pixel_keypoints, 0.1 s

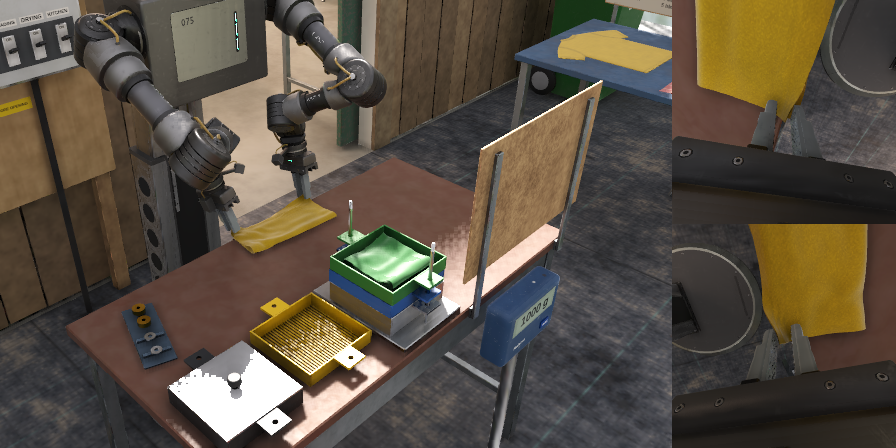R -271 6 1842, 31 80 51, 70 17 -70, 18. L -91 -86 1985, 17 90 39, -70 -17 70, 18. Base. Camera 1049, 1 -83 -55

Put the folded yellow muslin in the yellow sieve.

R376441500390496500398500500 L457389500461448500470450500 B500500500
